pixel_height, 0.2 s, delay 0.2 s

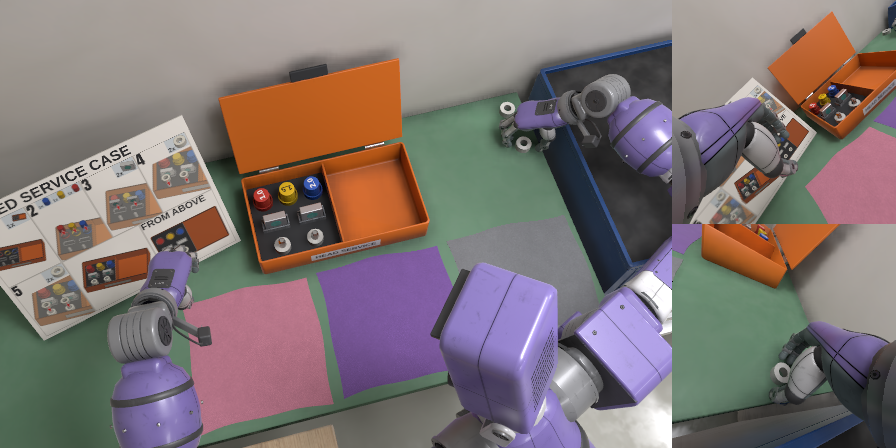R 366 1284 766, 0 100 0, -95 0 30, 48, tips 15 15 124, 24 78 125, 6 78 125, -10 41 66. L -273 1097 391, 0 98 17, -1 17 -98, 37, tips 15 -20 124, 21 -73 126, 4 -73 125, -12 -73 121. Base. Camera 1300, -2 91 41, 100 3 0

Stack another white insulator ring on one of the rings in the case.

R523142016500500500489t500506500i500495500m500496500r500500499 L188282203500500500499t500500500 B500500500
